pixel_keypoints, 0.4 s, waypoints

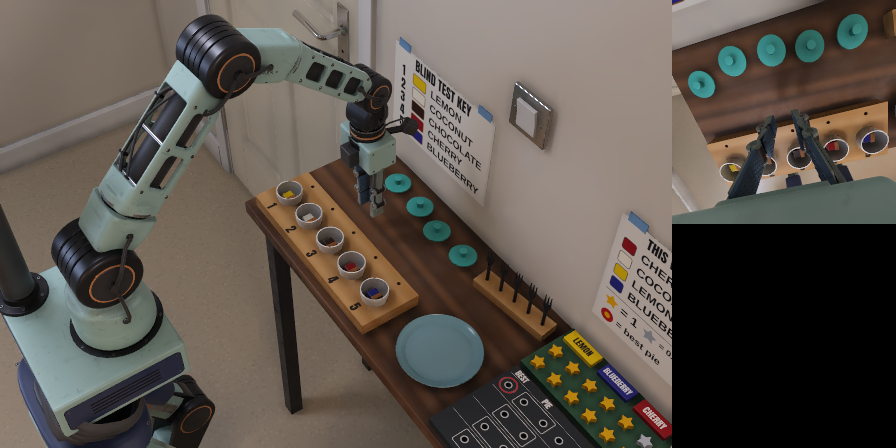R 66 -46 1734, 5 66 75, 55 61 -57, 29. Base. Camera 2164, -2 -67 -74

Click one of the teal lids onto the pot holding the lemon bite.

R527334572523387568536408570
